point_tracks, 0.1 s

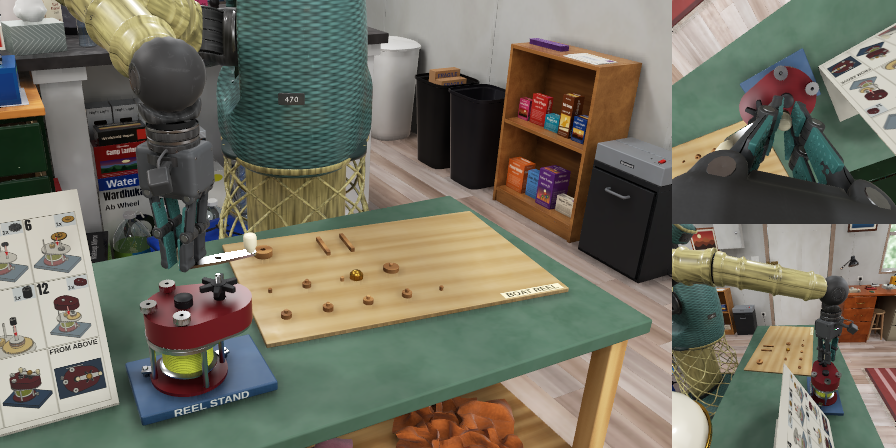R -200 34 905, -2 91 42, -94 -16 29, 13. Camera 631, 2 -91 -42
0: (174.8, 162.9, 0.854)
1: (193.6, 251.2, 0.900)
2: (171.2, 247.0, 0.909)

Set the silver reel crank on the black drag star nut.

0: (174.3, 173.6, 0.858)
1: (190.3, 260.7, 0.904)
2: (172.9, 257.3, 0.912)
